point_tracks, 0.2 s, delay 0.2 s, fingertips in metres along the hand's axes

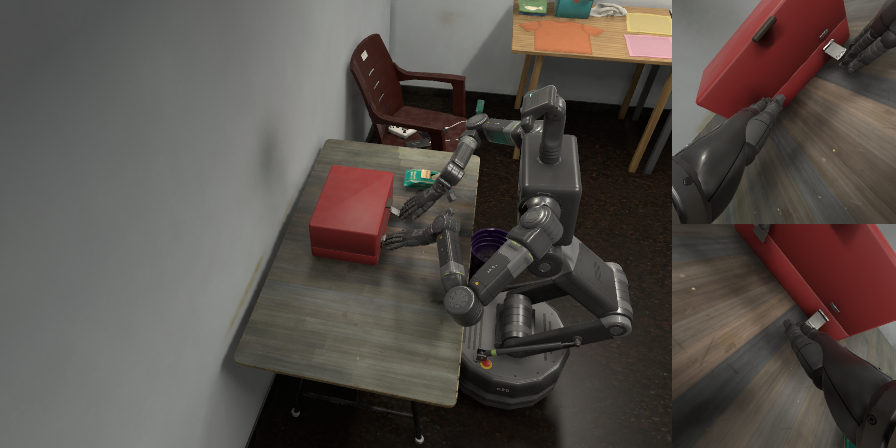R 359 -27 2169, 16 69 70, -99 13 10, 29, tips 55 104 74, 26 143 97, 4 152 103, -18 145 98, -40 123 85. L 278 101 1981, 1 70 72, 88 34 -34, 29, tips 56 -104 75, 27 -144 97, 5 -152 103, -18 -145 97, -40 -121 88. Base. Camera 2257, -4 -71 -71
0: (424.4, 194.2, 2.085)
1: (432.1, 215.5, 2.166)
2: (419.6, 217.1, 2.171)
3 thumb: (0.055, 0.104, 0.074)
4 index: (0.026, 0.143, 0.097)
5 middle: (0.004, 0.152, 0.103)
6 ring: (-0.018, 0.145, 0.098)
7 little: (-0.040, 0.123, 0.085)
10: (415.1, 227.9, 1.895)
11: (418.1, 253.3, 1.973)
12: (405.5, 248.4, 1.989)
13 thumb: (0.056, -0.104, 0.075)
14 index: (0.027, -0.144, 0.097)
15 middle: (0.005, -0.152, 0.103)
16 ring: (-0.018, -0.145, 0.097)
17 little: (-0.040, -0.121, 0.088)
base: (0.000, 0.000, 0.000)

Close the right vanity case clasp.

0: (424.0, 194.1, 2.084)
1: (431.8, 215.4, 2.166)
2: (419.2, 217.0, 2.171)
4 index: (0.027, 0.143, 0.097)
5 middle: (0.004, 0.153, 0.102)
6 ring: (-0.018, 0.144, 0.097)
10: (414.9, 227.8, 1.895)
11: (418.1, 253.2, 1.972)
12: (405.3, 248.3, 1.989)
13 thumb: (0.055, -0.104, 0.075)
14 index: (0.027, -0.144, 0.096)
15 middle: (0.004, -0.154, 0.101)
17 little: (-0.040, -0.123, 0.085)
